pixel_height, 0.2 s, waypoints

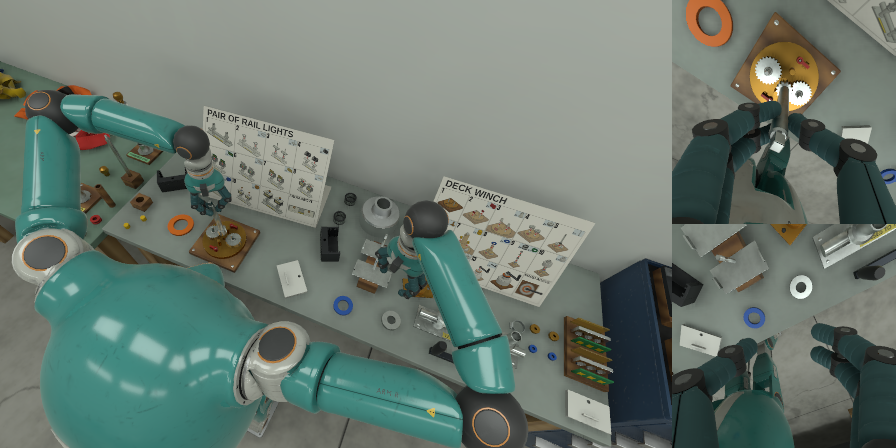R 196 692 323, 1 100 1, 68 0 -73, 48, tips 0 -33 145, 12 32 147, -12 32 147. L -268 761 545, -1 100 -1, 98 1 22, 4, tips 0 11 145, 12 -10 146, -12 -10 146. Base. Camera 954, 7 83 56, 100 -9 0

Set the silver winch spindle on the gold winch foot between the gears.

R394277262500500501501t500500500i500500500m500500500 L214207191500510502496t500492497i500505498m500506498 B500500500
